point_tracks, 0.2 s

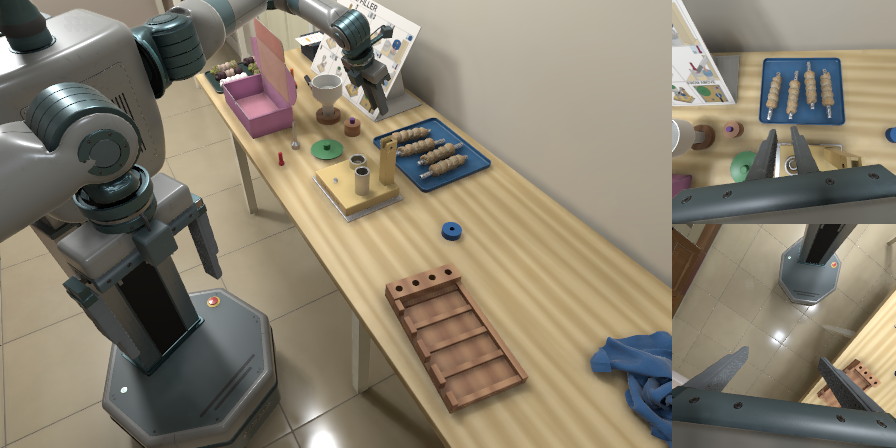R -206 103 568, 3 69 72, 56 -61 56, 128. L 120 -324 1244, 33 47 82, 61 56 -56, 26. Base. Camera 872, -3 -69 -72
0: (139.5, 241.2, 0.482)
1: (123.4, 348.8, 0.527)
2: (213.5, 265.4, 0.610)
10: (366.5, 74.0, 1.145)
11: (383.9, 109.5, 1.231)
12: (372.9, 102.8, 1.256)
base: (0.000, 0.000, 0.000)

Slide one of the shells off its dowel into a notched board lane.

0: (139.6, 241.4, 0.482)
1: (123.5, 349.0, 0.526)
2: (213.6, 265.7, 0.610)
10: (361.4, 82.2, 1.228)
11: (380.5, 115.9, 1.304)
12: (373.3, 108.3, 1.334)
